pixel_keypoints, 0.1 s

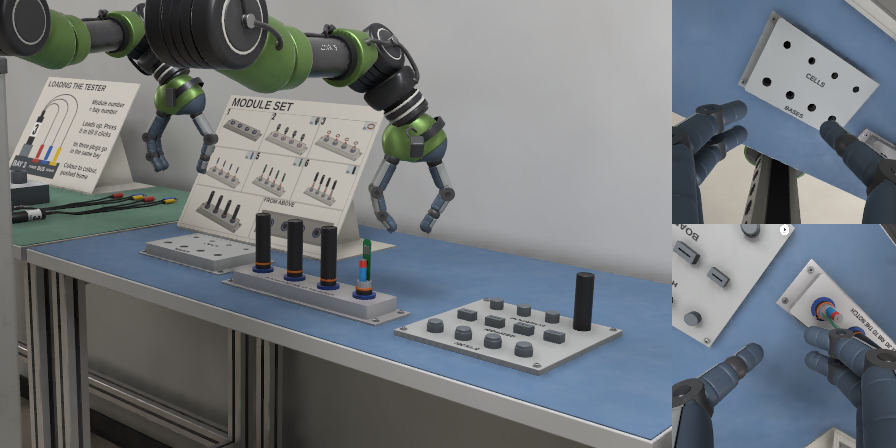R 103 -5 1331, -6 98 19, -100 -5 -6, 33, tips 0 -26 146, 12 25 146, -12 25 146. L -271 -106 1641, -2 98 21, 96 8 -28, 60, tips 0 39 146, 12 -38 147, -12 -38 147. Base. Camera 388, 2 -98 -20

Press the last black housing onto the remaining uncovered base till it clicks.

R622378482636507483596504483t500500500i500500500m500500500 L344305500367410500323406500t500500500i500500500m500501500 B500500500
